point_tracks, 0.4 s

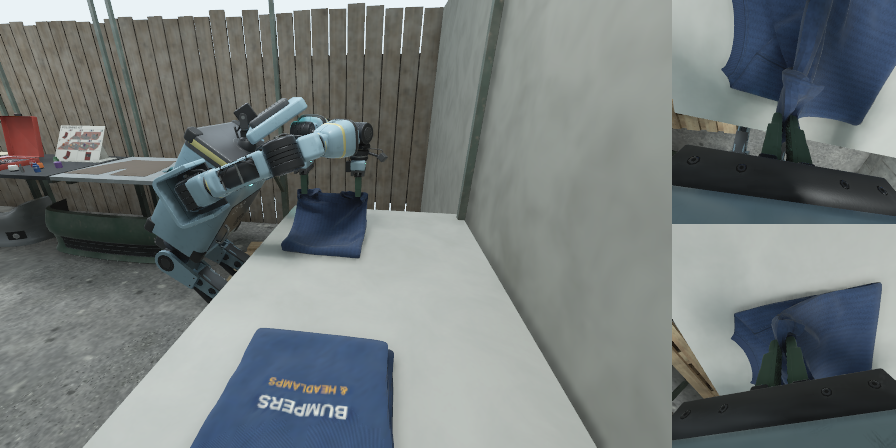R 80 -113 1083, 1 92 39, -15 38 -91, 9. L -115 -127 1112, 0 92 40, -16 39 -91, 7. Base. Camera 481, 0 -92 -39
0: (357.9, 158.4, 1.037)
1: (357.5, 190.6, 1.096)
2: (356.9, 192.9, 1.070)
10: (302.8, 156.5, 1.064)
11: (303.1, 190.0, 1.100)
12: (304.9, 187.9, 1.124)
base: (0.000, 0.000, 0.000)

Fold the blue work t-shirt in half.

0: (358.3, 162.7, 1.061)
1: (357.8, 194.1, 1.119)
2: (357.3, 196.2, 1.095)
10: (304.5, 160.7, 1.087)
11: (304.8, 193.3, 1.124)
12: (306.5, 191.3, 1.147)
